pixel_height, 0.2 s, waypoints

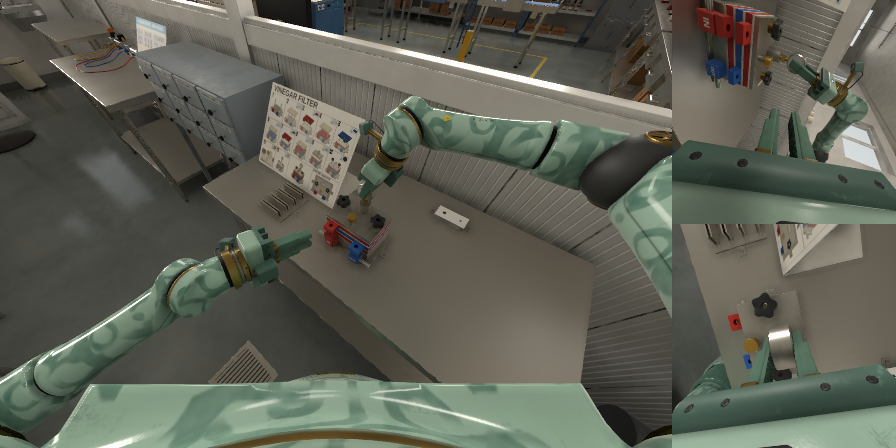R 81 406 426, -24 95 20, 64 0 77, 23. L -64 380 257, 81 18 56, 9 -98 18, 13. Base. Head 0 52. Camera 593, 0 79 61, 100 0 0

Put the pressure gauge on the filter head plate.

R366190186500499500537 L304238212 B500500500 E502500
